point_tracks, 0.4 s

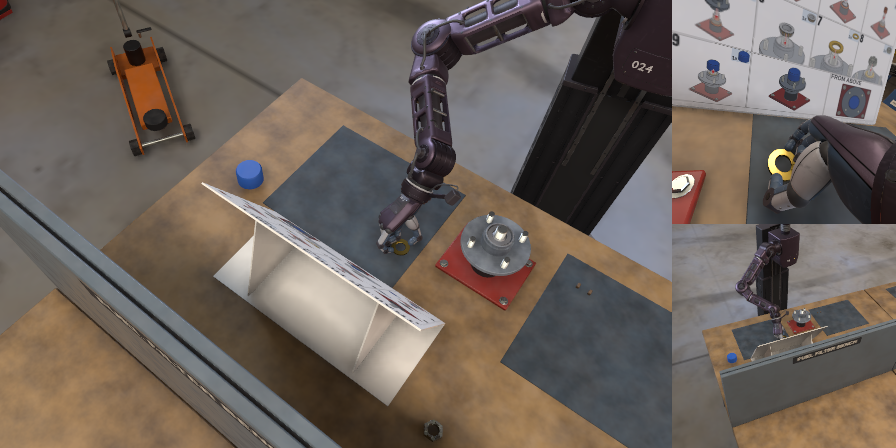R 132 52 1132, 15 81 57, -92 32 -22, 21, tips 14 15 91, 14 60 91, 5 37 58, -9 34 52, -18 33 47. Base. Camera 974, 0 -55 -84
0: (394.2, 200.0, 1.063)
1: (408.1, 245.1, 1.136)
2: (390.3, 251.7, 1.128)
3: (0.014, 0.015, 0.091)
4: (0.014, 0.060, 0.091)
5: (0.005, 0.037, 0.058)
6: (-0.009, 0.034, 0.052)
7: (-0.018, 0.033, 0.047)
base: (0.000, 0.000, 0.000)

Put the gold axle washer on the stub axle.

0: (395.0, 194.9, 1.048)
1: (405.6, 242.1, 1.120)
2: (394.3, 246.3, 1.114)
3: (0.013, 0.017, 0.090)
4: (0.015, 0.055, 0.090)
5: (0.005, 0.037, 0.055)
6: (-0.008, 0.034, 0.049)
7: (-0.018, 0.034, 0.044)
